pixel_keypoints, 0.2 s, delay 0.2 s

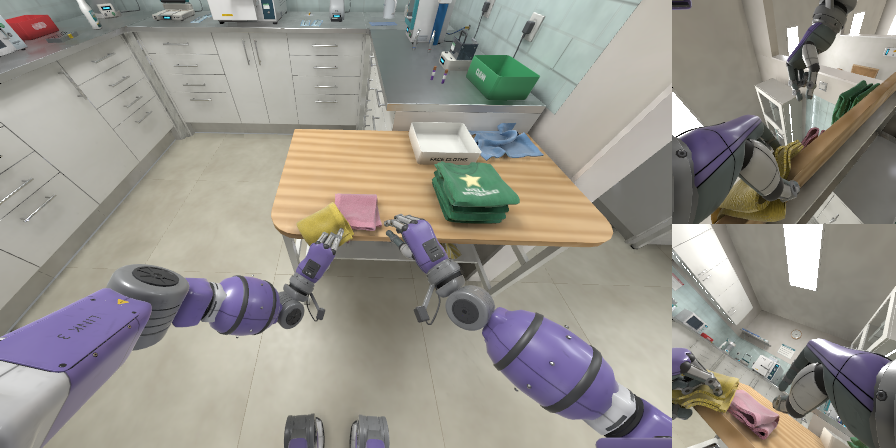R 129 12 537, -40 -26 88, -25 -89 -38, 2, tips 15 34 125, 16 59 126, 6 43 74, -10 40 66. L 1 42 627, 37 -54 76, -36 67 65, 23, tips 16 -22 125, 16 -76 127, 6 -43 70, -10 -41 63. Base. Head 0 52. Camera 1310, 0 -62 -78

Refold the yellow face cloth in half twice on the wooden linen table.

R590532500553514503552498498t500500500i500500500m500500500r500500501 L481563496498523486500516510t501481495i502525494m500500497r500500497 B500500500
